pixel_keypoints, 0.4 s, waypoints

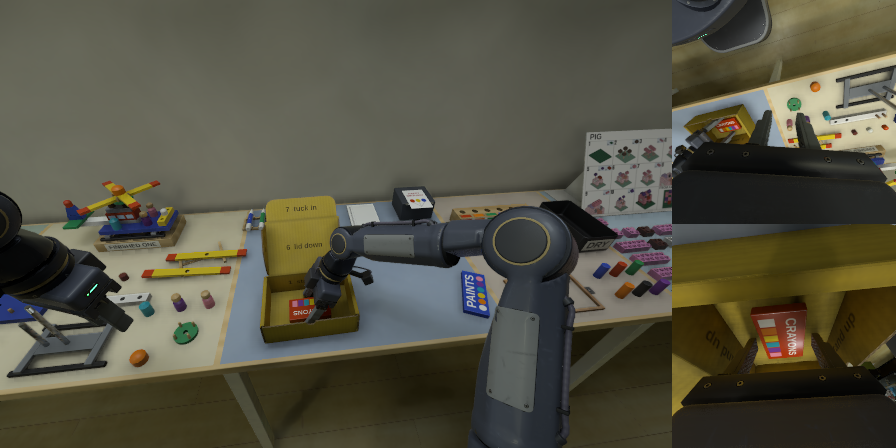R -67 205 696, -44 75 50, 14 60 -78, 77. L -337 142 416, 4 68 73, -98 -13 18, 34. Base. Camera 614, 0 -79 -62

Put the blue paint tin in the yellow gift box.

R497528399476559422473607409 L210575499 B500500500
